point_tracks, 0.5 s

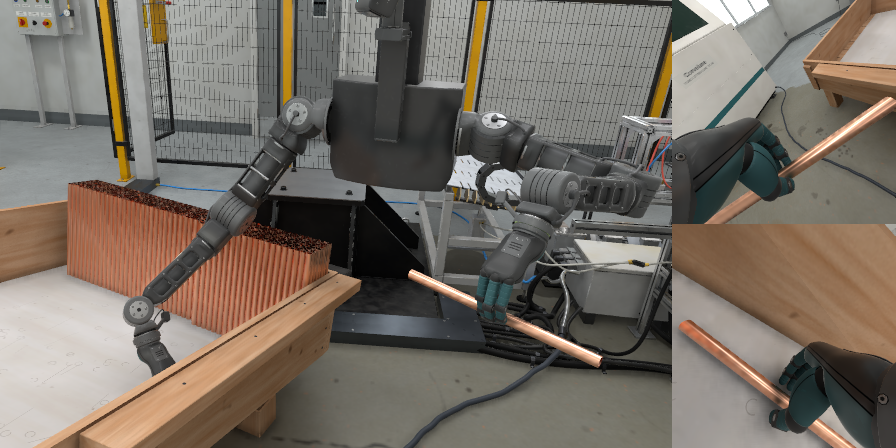R -430 431 1251, -15 96 25, 79 27 -54, 37, tips 15 21 124, 21 74 125, 4 73 125, -12 72 122. L 267 146 852, -3 92 38, 71 -25 66, 14, tips 13 -32 124, 22 -61 125, 4 -62 123, -11 -61 121. Base. Camera 1145, 4 -92 -38
0: (166.0, 352.5, 1.221)
1: (156.0, 390.2, 1.266)
2: (169.9, 400.6, 1.235)
3: (0.015, 0.021, 0.124)
4: (0.021, 0.074, 0.125)
5: (0.004, 0.073, 0.125)
6: (-0.012, 0.072, 0.122)
10: (503.5, 244.6, 0.806)
11: (496.9, 304.9, 0.863)
12: (486.9, 312.2, 0.840)
13: (0.013, -0.032, 0.124)
14: (0.022, -0.061, 0.125)
15: (0.004, -0.062, 0.123)
16: (-0.011, -0.061, 0.121)
base: (0.000, 0.000, 0.000)

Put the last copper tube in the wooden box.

0: (166.9, 339.7, 1.211)
1: (156.9, 378.3, 1.256)
2: (170.6, 388.2, 1.226)
3: (0.015, 0.022, 0.124)
4: (0.021, 0.073, 0.125)
6: (-0.013, 0.072, 0.122)
10: (503.6, 244.4, 0.805)
11: (495.0, 306.1, 0.858)
12: (489.0, 310.5, 0.845)
13: (0.014, -0.051, 0.117)
14: (0.021, -0.047, 0.120)
15: (0.004, -0.060, 0.122)
16: (-0.011, -0.058, 0.120)
